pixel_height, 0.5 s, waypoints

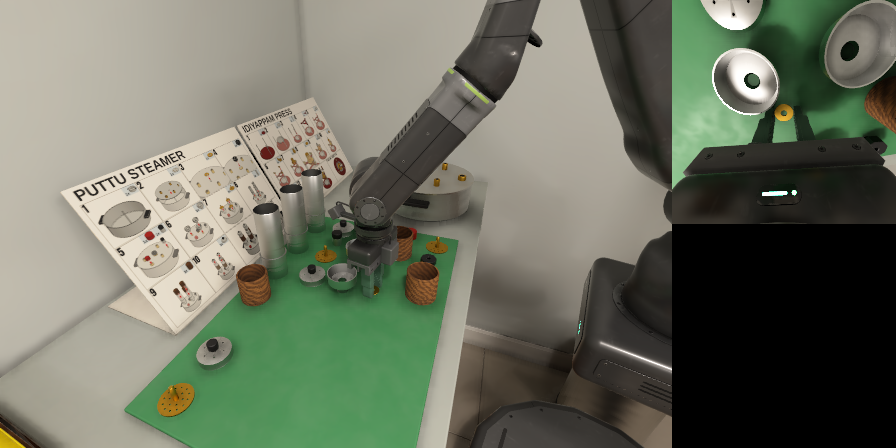R 55 448 513, 0 100 0, 57 0 82, 27. Base. Camera 468, -2 50 86, 100 4 0

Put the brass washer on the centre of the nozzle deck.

R376255079500500500473 B500500500
